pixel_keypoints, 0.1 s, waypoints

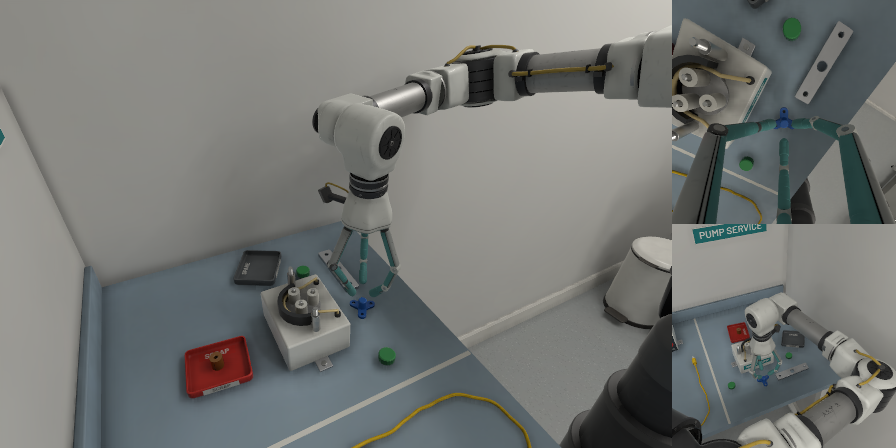R 50 116 714, 0 83 56, 90 -25 37, 28, tips 0 -21 200, 18 10 199, -17 10 199. Base. Camera 550, 0 -83 -56

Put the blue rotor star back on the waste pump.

R528527517515609517535598514t500500500i500500500m500500500 B501500500
